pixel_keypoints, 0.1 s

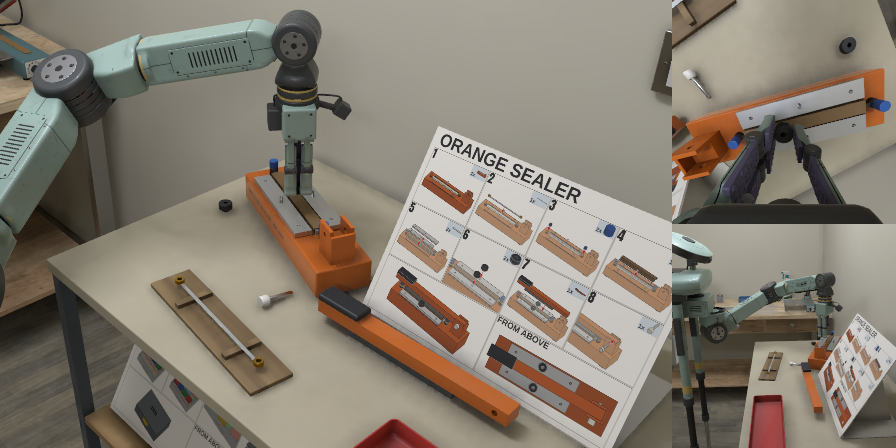R -64 -73 1365, -3 84 54, -14 -54 83, 22. Base. Camera 1630, 3 -84 -53

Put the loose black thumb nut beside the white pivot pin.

R448354483447462484448445482 B500500500
